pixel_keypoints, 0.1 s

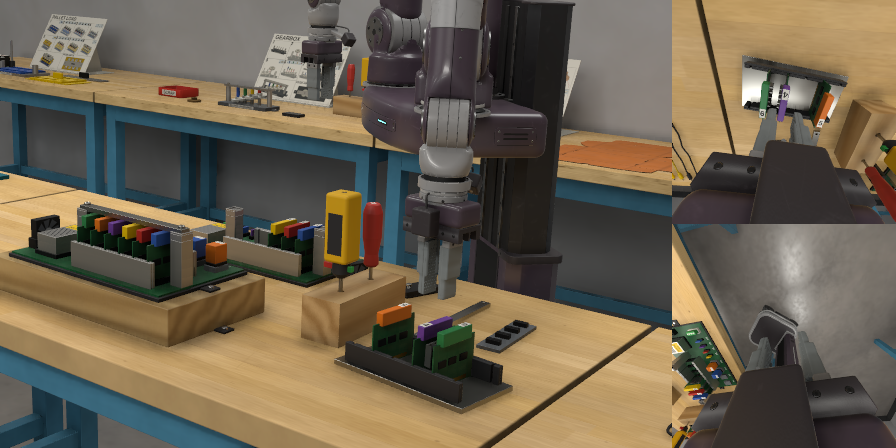R -36 -300 2369, -4 97 24, 59 -17 79, 40. L 138 85 1400, -4 97 24, -72 -19 66, 23. Base. Camera 1415, 4 -97 -24

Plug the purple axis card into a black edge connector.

R485227500 L605487503 B500500500
